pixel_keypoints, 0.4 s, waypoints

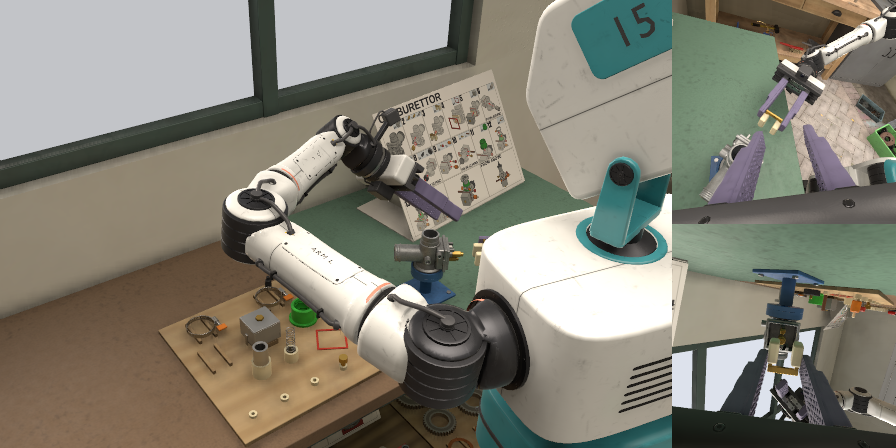R 295 51 1372, -100 -3 1, -3 55 -84, 41. L 200 -22 1288, 76 47 45, 48 5 -88, 50. Base. Camera 914, 1 -83 -55

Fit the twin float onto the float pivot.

R700541505638526505641551509 L579404510623472525591475512 B500500500
